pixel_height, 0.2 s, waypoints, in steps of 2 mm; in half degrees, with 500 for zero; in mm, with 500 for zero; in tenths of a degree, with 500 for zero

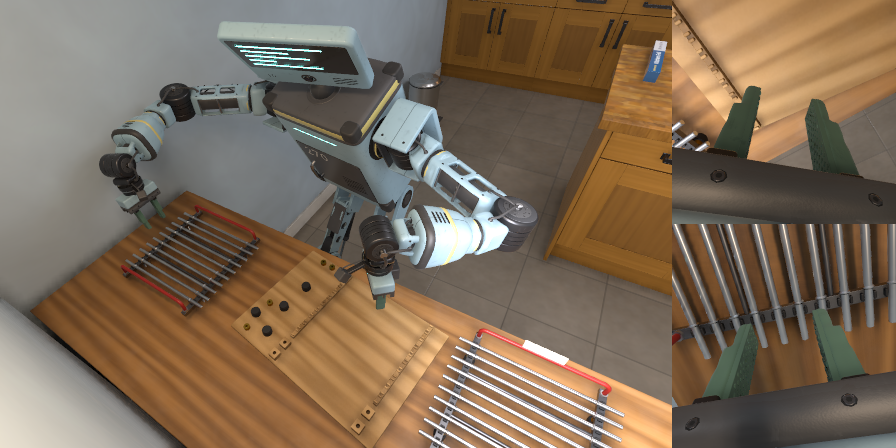R -648 809 858, 11 99 -7, -53 0 -85, 46. L 42 769 507, 0 100 1, -15 -1 99, 38. Base. Camera 1754, -5 71 70, 100 8 0

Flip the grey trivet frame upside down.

R154219472500500500500 L377295492 B500500500
